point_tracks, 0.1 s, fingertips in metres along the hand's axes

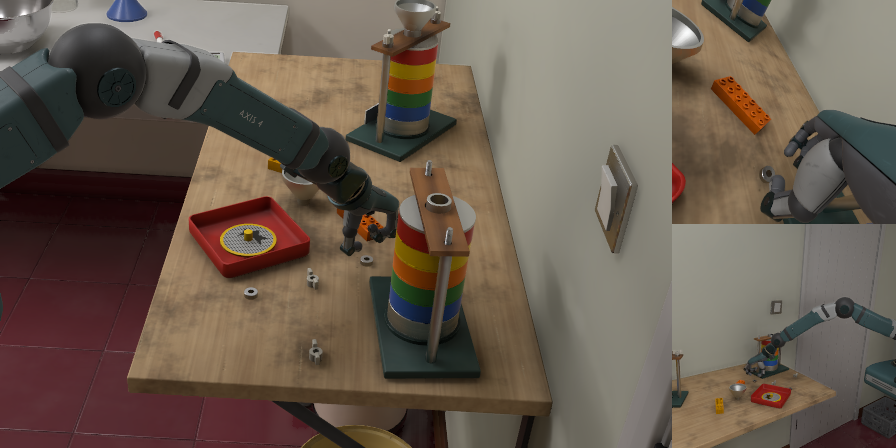R 52 38 1366, -5 83 55, 80 -30 52, 17, tips 17 24 107, 17 69 108, 7 43 75. Base. Camera 815, 5 -83 -55
0: (374.2, 181.4, 1.299)
1: (358.9, 251.4, 1.356)
2: (377.5, 243.8, 1.376)
3 thumb: (0.017, 0.024, 0.107)
4 index: (0.017, 0.069, 0.108)
5 middle: (0.007, 0.043, 0.075)
base: (0.000, 0.000, 0.000)

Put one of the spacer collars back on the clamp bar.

0: (373.7, 183.9, 1.301)
1: (358.5, 253.7, 1.358)
2: (377.4, 246.1, 1.377)
3 thumb: (0.017, 0.024, 0.106)
4 index: (0.017, 0.070, 0.107)
